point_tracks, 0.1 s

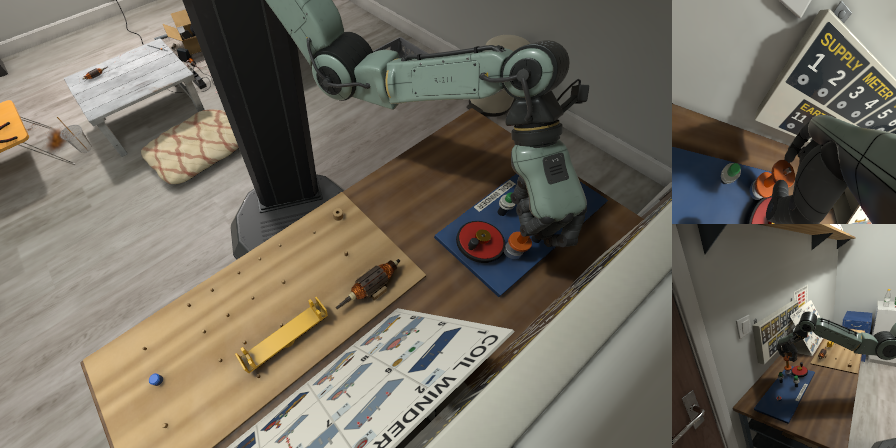R 343 3 636, 5 54 84, 30 80 -53, 19, tips 22 30 129, 23 82 131, 8 54 78, -13 51 69. Base. Camera 673, -5 -54 -84
0: (564.1, 181.0, 0.535)
1: (524.8, 216.0, 0.646)
2: (537.7, 233.7, 0.625)
3: (0.022, 0.030, 0.129)
4: (0.023, 0.082, 0.131)
5: (0.008, 0.054, 0.078)
6: (-0.013, 0.051, 0.069)
base: (0.000, 0.000, 0.000)

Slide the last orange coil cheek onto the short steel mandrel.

0: (564.1, 181.1, 0.535)
1: (524.6, 215.8, 0.646)
2: (538.0, 234.2, 0.625)
3: (0.022, 0.029, 0.129)
4: (0.023, 0.083, 0.131)
5: (0.008, 0.053, 0.078)
6: (-0.013, 0.050, 0.070)
